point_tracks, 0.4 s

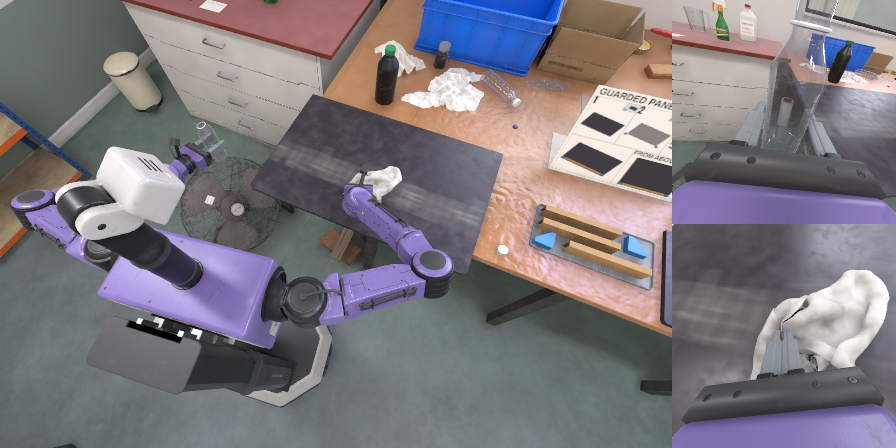R 86 -143 1148, 10 -37 92, 99 6 -8, 3. L -436 -300 1126, 55 -69 47, 83 48 -27, 50. Base. Camera 1823, -4 -44 -90
0: (357.2, 193.3, 1.037)
1: (355.1, 184.0, 1.149)
2: (361.4, 184.4, 1.148)
10: (189.2, 159.7, 1.070)
11: (221.9, 144.1, 1.117)
12: (207.8, 136.2, 1.136)
base: (0.000, 0.000, 0.000)

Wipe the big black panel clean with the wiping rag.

0: (319.6, 179.2, 1.077)
1: (318.1, 171.4, 1.188)
2: (323.4, 171.2, 1.188)
10: (189.4, 159.6, 1.071)
11: (221.5, 143.7, 1.119)
12: (208.6, 136.4, 1.136)
